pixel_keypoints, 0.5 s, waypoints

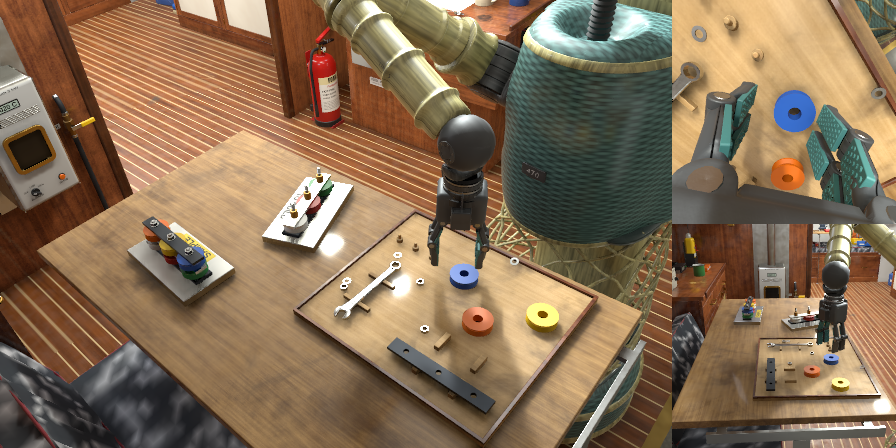R 218 50 1045, 7 76 65, 98 6 -18, 64. Camera 1653, -9 -76 -64

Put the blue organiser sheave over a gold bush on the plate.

R632475504604550504651554503
